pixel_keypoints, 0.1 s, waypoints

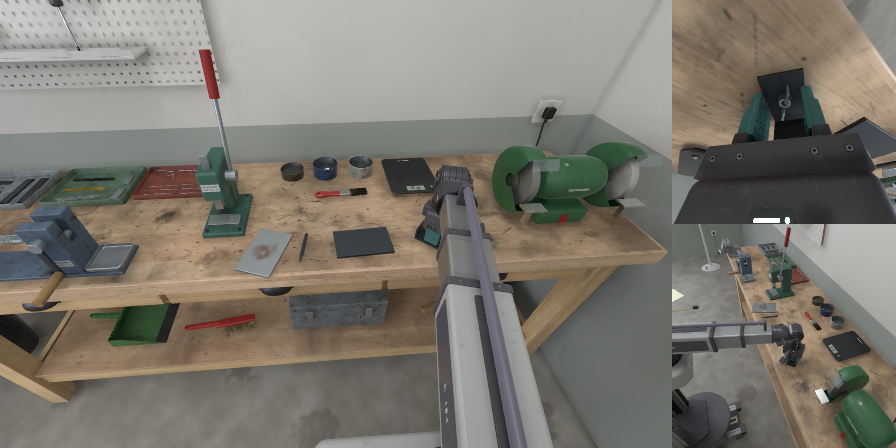R 280 29 852, 0 73 68, -63 53 -57, 40. Base. Camera 626, 0 -73 -68

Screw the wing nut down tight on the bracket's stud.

R608464501592501509604527492 B500500500
